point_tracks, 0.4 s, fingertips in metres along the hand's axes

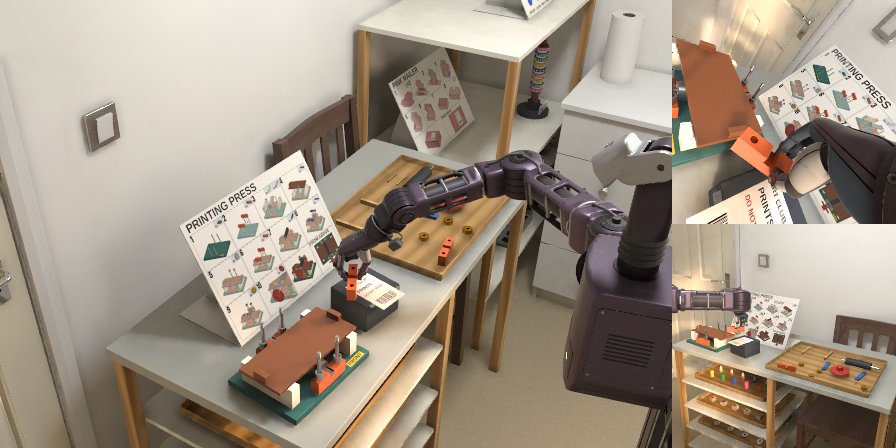R 37 113 1689, -1 85 53, -100 -6 7, 16, tips 13 25 104, 20 54 105, 5 54 105, -8 35 47, -18 35 43. Base. Camera 1153, 0 -84 -55
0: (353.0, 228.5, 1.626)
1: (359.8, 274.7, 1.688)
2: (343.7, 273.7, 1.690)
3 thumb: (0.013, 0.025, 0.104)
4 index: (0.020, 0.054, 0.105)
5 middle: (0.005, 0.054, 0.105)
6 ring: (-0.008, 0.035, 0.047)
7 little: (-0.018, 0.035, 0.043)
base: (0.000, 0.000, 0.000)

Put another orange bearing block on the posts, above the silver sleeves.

0: (311.2, 236.3, 1.570)
1: (315.7, 284.6, 1.630)
2: (306.7, 282.3, 1.637)
3 thumb: (0.014, 0.035, 0.102)
4 index: (0.019, 0.048, 0.104)
5 middle: (0.005, 0.049, 0.103)
